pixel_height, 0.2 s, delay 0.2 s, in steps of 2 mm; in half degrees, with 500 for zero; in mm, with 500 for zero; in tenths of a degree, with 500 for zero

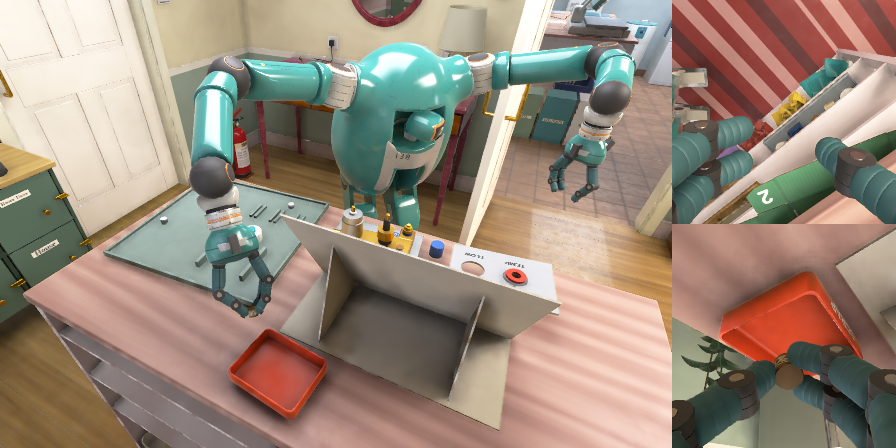R -146 507 429, 26 82 -50, 88 0 47, 7, tips 0 -12 145, 12 10 146, -12 12 147. L 594 480 790, 0 100 0, 32 0 -95, 36, tips 0 27 145, 12 -26 146, -12 -26 147. Base. Camera 1460, 1 60 80, 100 -1 0

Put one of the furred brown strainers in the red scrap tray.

R261328469497497498493t500507497i500495498m500492497 L566190490500500500501t500500500i500500500m500500500 B500500500
